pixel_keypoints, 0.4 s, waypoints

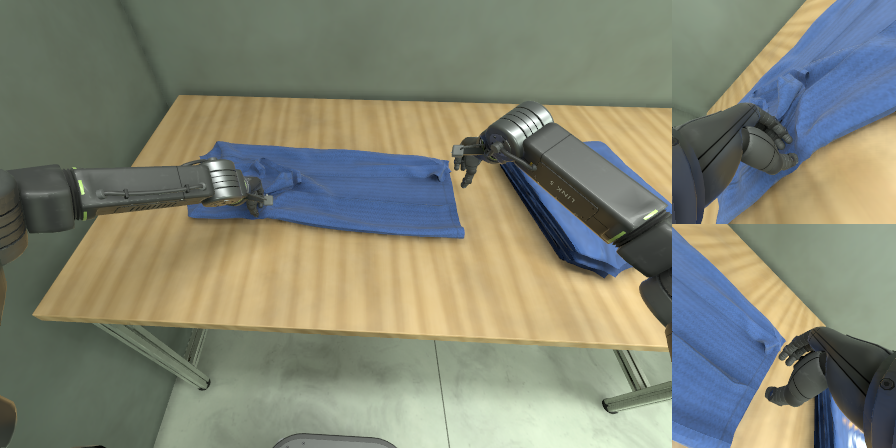R 270 -106 680, 0 62 78, 6 -78 62, 40, tips 12 13 104, 18 66 105, 4 66 105, -10 66 102, -23 68 92. L -184 -36 741, 0 61 79, -5 79 -61, 14, tips 12 -26 104, 17 -52 105, 3 -52 105, -11 -53 102, -23 -55 92. Base. Head 3 52. Camera 575, 0 -62 -79

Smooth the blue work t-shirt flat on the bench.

R644352498627438502621412496t500500500i500500500m500500500l500500500 L408421496417488493421468499t500501500i500500501m500500500r500500500l500500500 B499500500
